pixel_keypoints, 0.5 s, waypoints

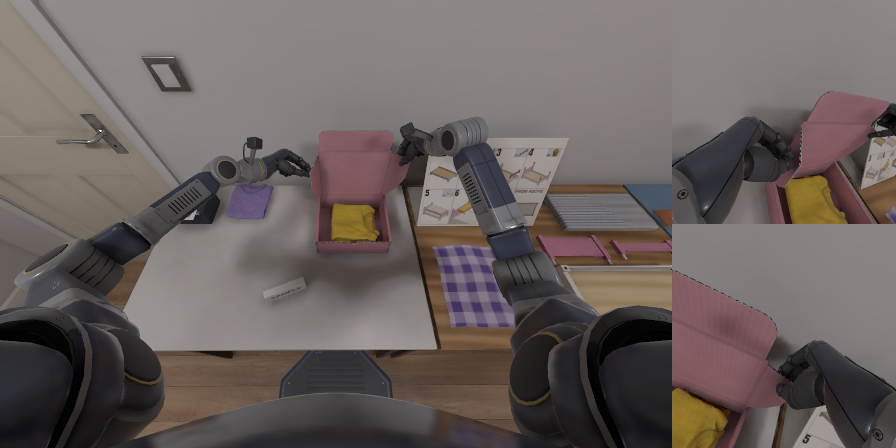R 199 -190 701, -24 44 86, 5 -89 46, 0, tips 13 42 123, 22 54 125, 5 55 124, -10 43 56, -22 42 51. L -86 -152 687, 82 32 48, 0 83 -56, 0, tips 15 -43 124, 23 -52 125, 6 -52 125, -10 -41 60, -21 -40 55. Base. Head 0 56. Camera 1487, 0 -56 -83

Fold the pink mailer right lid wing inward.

R586362488563410496565402496t507525488i498486493m501487493r500500500l501499501 L434395500472427495472417503t500497499i499502499m500501499r500501500l500500500 B500500500
